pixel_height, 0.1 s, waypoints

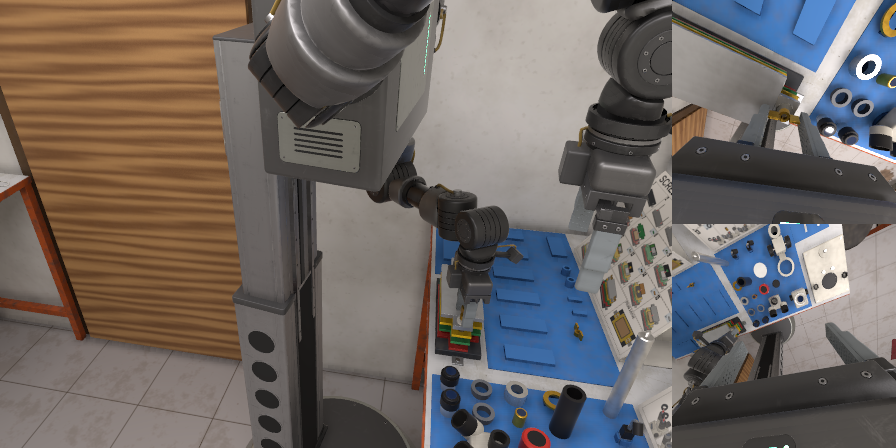R 273 295 431, 0 100 0, -34 0 -94, 110. L 268 670 740, 0 100 1, 1 1 -100, 41. Base. Camera 775, 0 53 85, 100 -1 0

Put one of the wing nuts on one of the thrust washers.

R584247481 L464313104500510500491 B500500500
